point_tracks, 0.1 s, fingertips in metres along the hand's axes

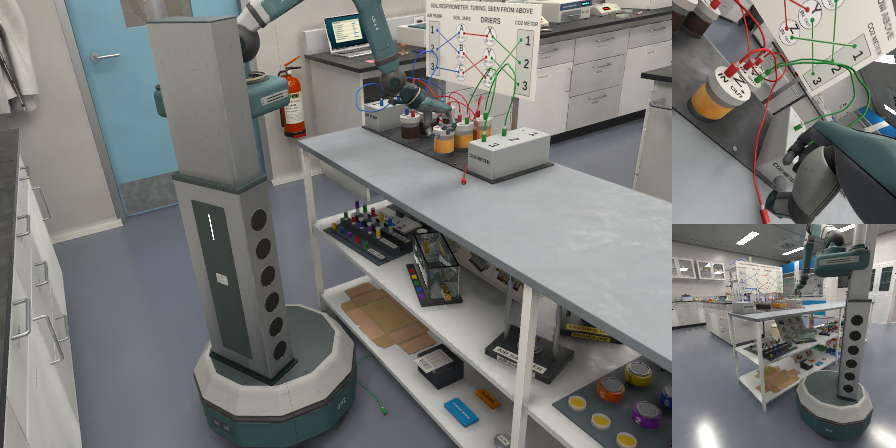R 325 -260 1635, 29 92 26, 93 -33 15, 10, tips 17 29 107, 18 64 108, 7 44 74. Base. Camera 1437, -8 -89 -44
0: (433.5, 97.4, 1.604)
1: (438.8, 138.1, 1.633)
2: (447.7, 135.0, 1.637)
3 thumb: (0.017, 0.029, 0.107)
4 index: (0.018, 0.064, 0.108)
5 middle: (0.007, 0.044, 0.074)
base: (0.000, 0.000, 0.000)

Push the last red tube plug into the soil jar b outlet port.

0: (444.2, 103.8, 1.563)
1: (445.1, 145.3, 1.603)
2: (454.8, 143.1, 1.603)
3 thumb: (0.016, 0.029, 0.107)
4 index: (0.017, 0.064, 0.108)
